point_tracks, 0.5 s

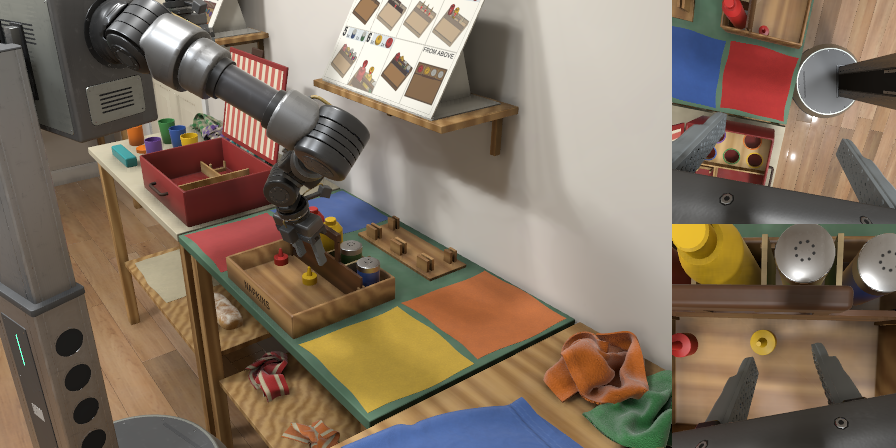R -56 70 1549, 25 74 63, 74 28 -62, 54. L -346 -370 1619, 12 95 30, -84 26 -47, 110. Base. Camera 842, -3 -90 -44
0: (295.0, 214.5, 1.474)
1: (298.5, 249.0, 1.572)
2: (322.0, 259.0, 1.526)
10: (179.3, 14.1, 1.583)
11: (162.5, 70.9, 1.588)
12: (214.4, 62.6, 1.649)
base: (0.000, 0.000, 0.000)

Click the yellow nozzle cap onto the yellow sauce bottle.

0: (289.6, 223.4, 1.522)
1: (295.0, 256.7, 1.619)
2: (315.6, 267.6, 1.569)
10: (179.3, 14.0, 1.583)
11: (162.6, 70.8, 1.588)
12: (214.5, 62.5, 1.650)
